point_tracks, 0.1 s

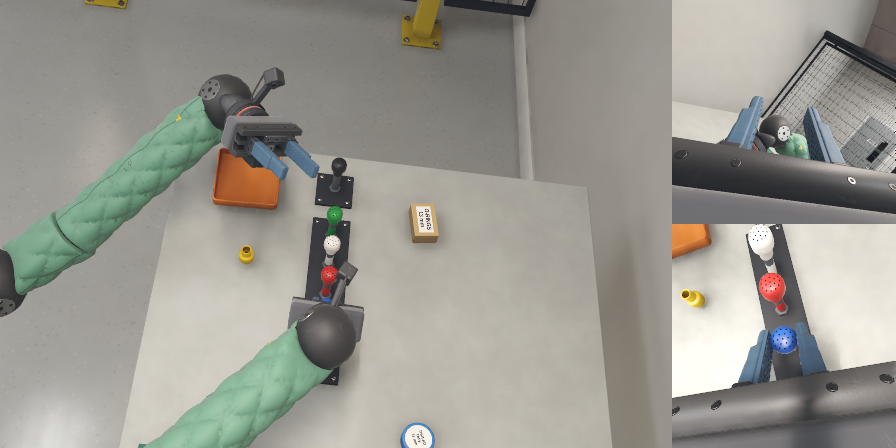R -15 134 1400, 0 -11 99, 99 15 2, 27. L -58 -80 1240, 57 55 -61, -76 7 -65, 46. Camera 1350, 10 -52 -85
0: (324.8, 321.9, 1.280)
1: (311.7, 302.9, 1.399)
2: (339.8, 307.2, 1.400)
10: (252.6, 127.9, 1.313)
11: (276.6, 168.6, 1.219)
12: (312.6, 167.3, 1.261)

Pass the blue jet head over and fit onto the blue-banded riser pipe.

0: (324.0, 323.4, 1.285)
1: (319.1, 305.6, 1.404)
2: (331.1, 307.5, 1.404)
10: (252.5, 127.8, 1.313)
11: (276.4, 168.5, 1.219)
12: (312.5, 167.3, 1.262)
